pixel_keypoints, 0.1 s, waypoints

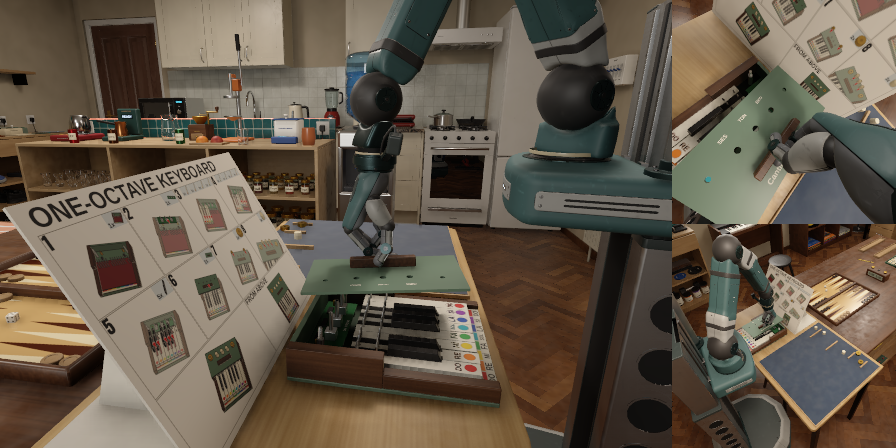R 90 50 631, 60 79 13, -78 55 29, 0, tips 44 64 105, 20 47 120, 6 40 64. Base. Camera 341, -1 -96 -28

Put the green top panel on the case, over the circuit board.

R513452511560546474550555482t488498504i500500500m500500501 B501500500
